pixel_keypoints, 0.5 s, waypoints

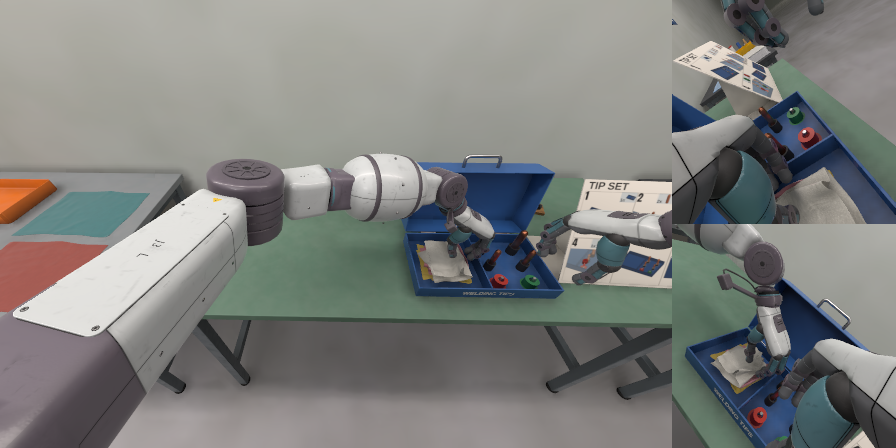R 485 82 540, 1 72 70, -31 -66 68, 55, tips 21 20 153, 30 96 155, 6 96 154. L 371 85 744, 1 71 70, -100 0 1, 29, tips 21 -33 153, 30 -82 155, 6 -83 154. Base. Head 0 44. Camera 647, 0 -72 -69

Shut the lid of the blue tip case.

R766495500741575504710538496t500500500i500500500m500501500 L654453366624508382646508382t500501500i500500500m500500500 B500500500
